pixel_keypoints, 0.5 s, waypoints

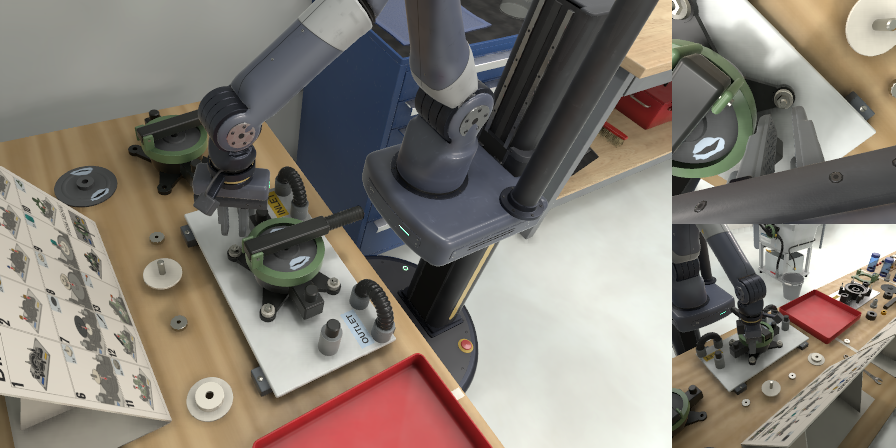R -171 6 864, -12 66 74, -99 -8 -9, 18. Base. Camera 740, 13 -66 -74

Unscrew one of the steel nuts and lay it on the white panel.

R398460546410533541389530541
